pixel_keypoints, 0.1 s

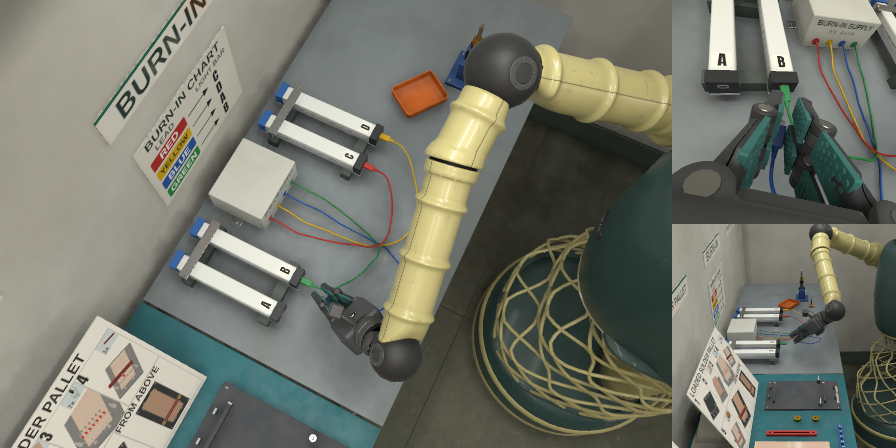R -16 147 1236, -50 -30 82, 74 -64 22, 12. Camera 1307, -2 -35 -94

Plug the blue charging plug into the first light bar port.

R511665503471639500478626499
